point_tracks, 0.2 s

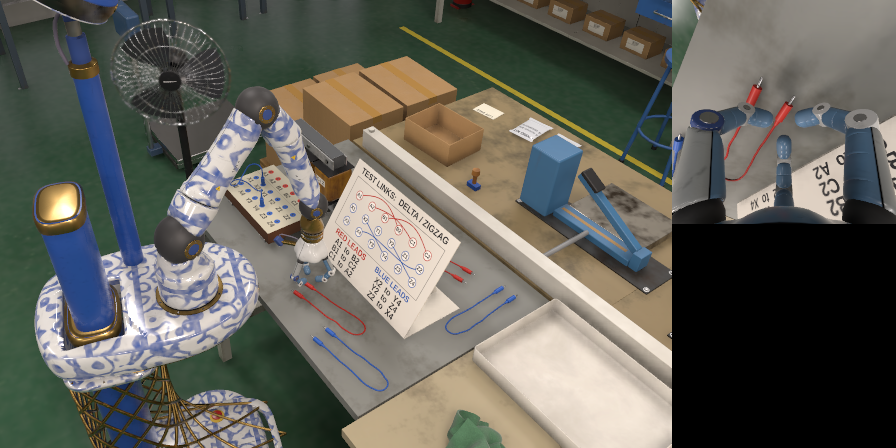R -73 153 1856, -6 79 60, 68 -41 61, 28, tips 0 -22 133, 19 11 133, -20 11 133. Base. Camera 1359, 1 -76 -65
0: (310.3, 244.6, 1.783)
1: (302.4, 282.3, 1.841)
2: (314.7, 274.3, 1.871)
3: (0.000, -0.022, 0.133)
4: (0.019, 0.011, 0.133)
5: (-0.020, 0.011, 0.133)
base: (0.000, 0.000, 0.000)

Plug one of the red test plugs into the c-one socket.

0: (310.3, 245.8, 1.787)
1: (302.4, 283.4, 1.845)
2: (314.7, 275.3, 1.875)
3: (0.000, -0.022, 0.132)
4: (0.019, 0.012, 0.133)
